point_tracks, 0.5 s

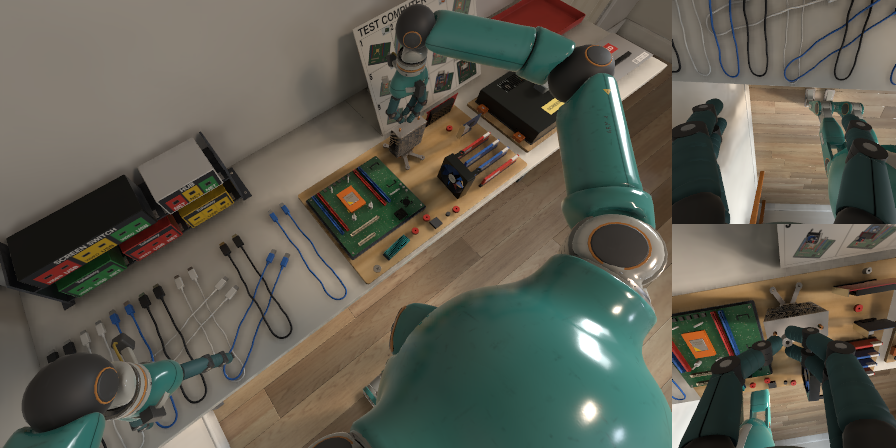R 171 -269 814, 11 40 91, 86 -50 12, 2, tips 0 -10 145, 12 9 147, -12 8 146. L -244 265 529, 5 43 90, 81 -54 21, 126, tips 0 75 145, 12 -74 147, -12 -74 147. Base. Camera 795, -5 -43 -90
0: (408.2, 76.5, 0.704)
1: (399.8, 117.2, 0.813)
2: (407.1, 113.2, 0.815)
3: (0.000, -0.010, 0.145)
4: (0.012, 0.009, 0.147)
5: (-0.012, 0.008, 0.146)
10: (141.1, 388.0, 0.421)
11: (224.4, 357.7, 0.545)
12: (142.4, 416.2, 0.514)
13: (0.000, 0.075, 0.145)
14: (0.012, -0.074, 0.147)
15: (-0.012, -0.074, 0.147)
base: (0.000, 0.000, 0.000)

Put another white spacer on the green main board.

0: (358.3, 118.4, 0.710)
1: (356.7, 153.4, 0.818)
2: (362.7, 148.8, 0.822)
3: (0.000, -0.008, 0.145)
4: (0.012, 0.008, 0.146)
10: (140.7, 388.2, 0.421)
11: (224.2, 357.7, 0.544)
12: (142.1, 416.3, 0.513)
